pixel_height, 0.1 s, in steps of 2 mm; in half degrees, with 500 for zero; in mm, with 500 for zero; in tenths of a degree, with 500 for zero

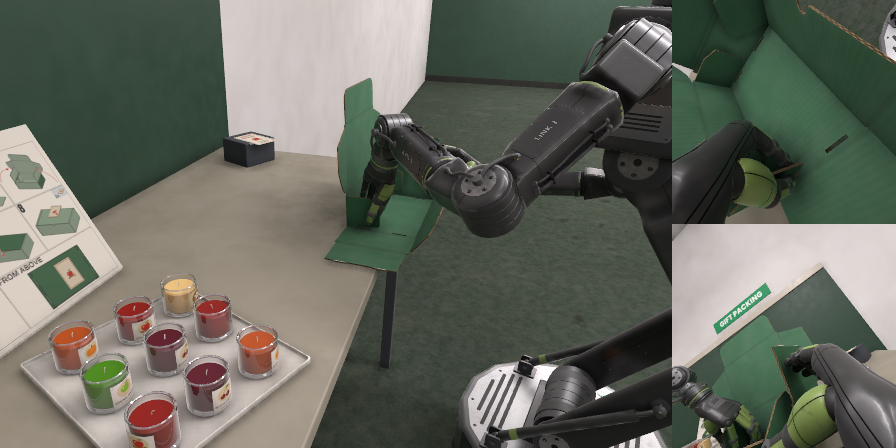R 290 388 1213, -69 -2 -72, -59 -57 58, 96, tips 15 -12 123, 21 105 123, 4 107 125, -13 107 121, -28 104 102. L 89 449 1009, -36 91 -21, -25 -31 -92, 20, tips 15 -42 123, 21 -57 127, 1 -98 124, -13 -107 121, -28 -105 102. Base. Camera 1257, 1 42 91, 100 -2 0

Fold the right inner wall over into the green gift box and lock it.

R438166436506502511500t500500500i500494502m500500500r500500500l500500500 L370225397494500498485t500484494i499512496m503491501r500500500l500500500 B500500500
